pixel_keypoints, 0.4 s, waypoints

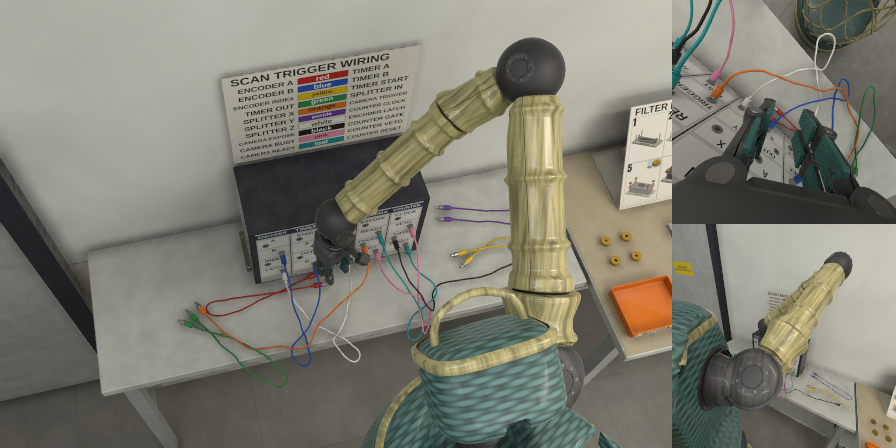R -8 102 1720, -4 48 88, -74 58 -34, 34. Base. Camera 1729, 3 -49 -87

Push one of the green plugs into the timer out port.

R464535490466556493463588488 B500500500
